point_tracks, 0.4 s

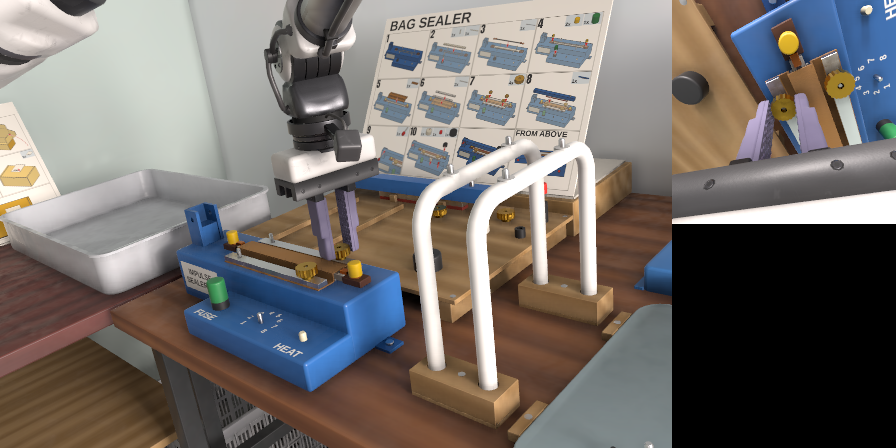R 3 23 729, 15 93 33, -83 30 -47, 23. Base. Camera 328, -15 -93 -33
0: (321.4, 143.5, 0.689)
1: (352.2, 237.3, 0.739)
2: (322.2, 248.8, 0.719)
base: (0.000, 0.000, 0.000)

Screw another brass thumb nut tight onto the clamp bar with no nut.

0: (321.9, 142.7, 0.689)
1: (358.6, 234.9, 0.741)
2: (316.9, 250.0, 0.716)
